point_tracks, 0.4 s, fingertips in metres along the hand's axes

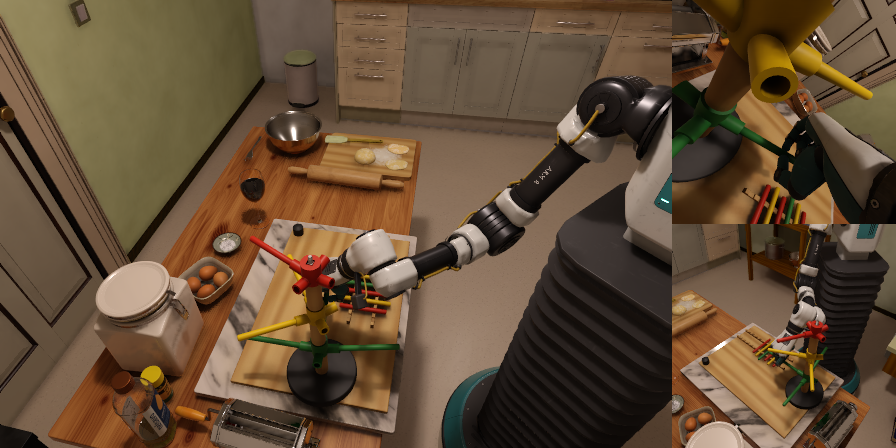R -24 176 1013, 4 62 79, -99 -7 11, 0, tips 17 35 106, 19 57 108, 7 45 63, -10 43 55, -22 42 50. Base. Camera 1712, -3 -73 -69
0: (321.2, 271.7, 0.919)
1: (329.1, 299.5, 1.012)
2: (320.4, 298.7, 1.014)
3 thumb: (0.017, 0.035, 0.106)
4 index: (0.019, 0.057, 0.108)
5 middle: (0.007, 0.045, 0.063)
6 ring: (-0.010, 0.043, 0.055)
7 little: (-0.022, 0.042, 0.050)
base: (0.000, 0.000, 0.000)

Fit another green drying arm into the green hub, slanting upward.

0: (321.0, 273.6, 0.916)
1: (328.8, 301.4, 1.009)
2: (320.2, 300.6, 1.012)
3 thumb: (0.019, 0.041, 0.103)
4 index: (0.020, 0.051, 0.105)
5 middle: (0.007, 0.044, 0.063)
6 ring: (-0.010, 0.043, 0.056)
7 little: (-0.021, 0.041, 0.051)
